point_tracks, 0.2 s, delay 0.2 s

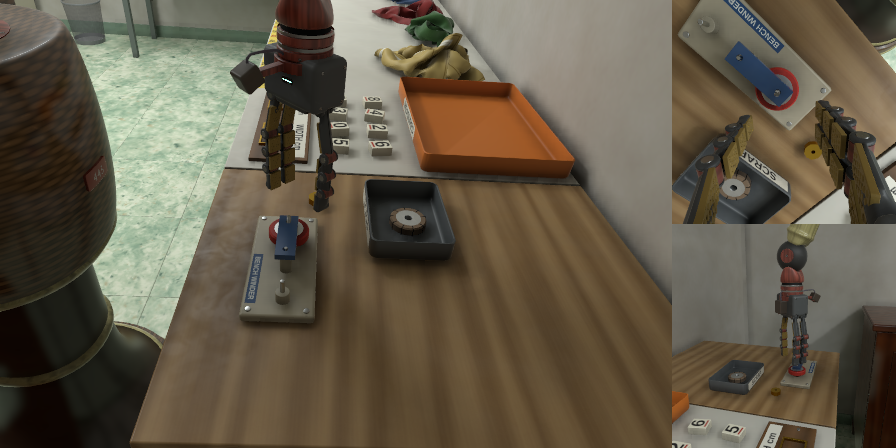R -48 -54 640, -7 79 61, -72 -46 52, 68. Camera 1204, 6 -79 -61
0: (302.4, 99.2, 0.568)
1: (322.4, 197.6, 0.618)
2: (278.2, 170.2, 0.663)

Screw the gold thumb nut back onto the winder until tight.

0: (316.4, 83.1, 0.610)
1: (334.8, 164.7, 0.686)
2: (289.1, 162.7, 0.680)
